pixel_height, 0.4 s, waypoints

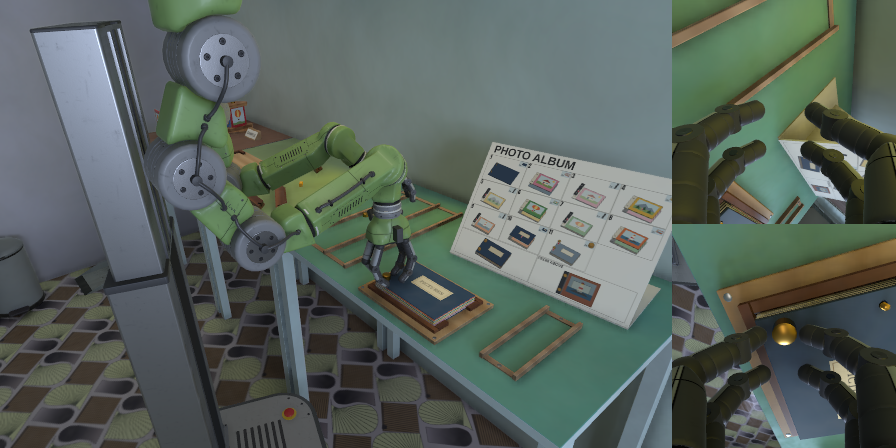R 92 561 830, 3 100 -8, 92 0 38, 24, tips 18 -20 146, 18 20 147, -18 19 146, -18 -20 146. L 155 501 1090, 68 73 6, 72 -68 18, 30, tips 18 23 146, 18 -23 146, -18 -23 146, -18 23 147. Base. Camera 611, -2 46 89, 100 5 0

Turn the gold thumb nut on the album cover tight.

R393272050500396500499t500500500i500500500m500501500r500499500 L402201111500500500501t500499500i500500500m500500500r500500500 B500500500
